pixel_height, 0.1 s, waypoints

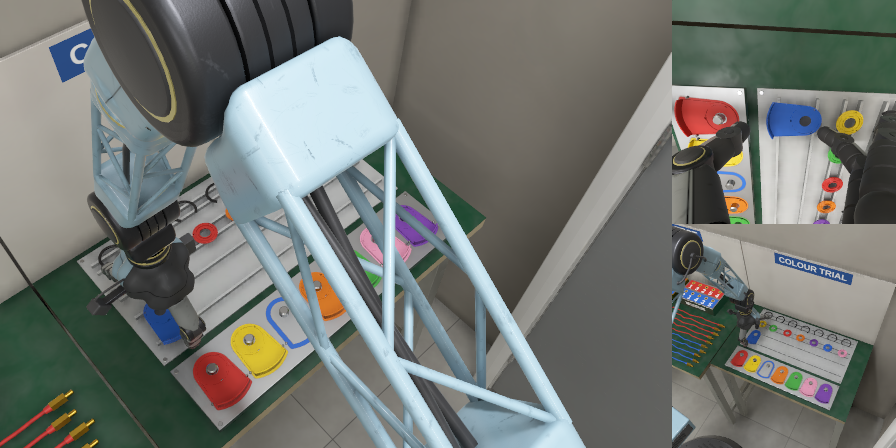R -211 903 463, -1 100 1, -69 -1 73, 91, tips 0 -58 176, 30 122 160, 0 56 178, -30 124 157. Camera 951, 5 81 58, 100 -6 0

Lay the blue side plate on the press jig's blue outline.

R164307041501500501501t500499500i500504497m500501500r500500500
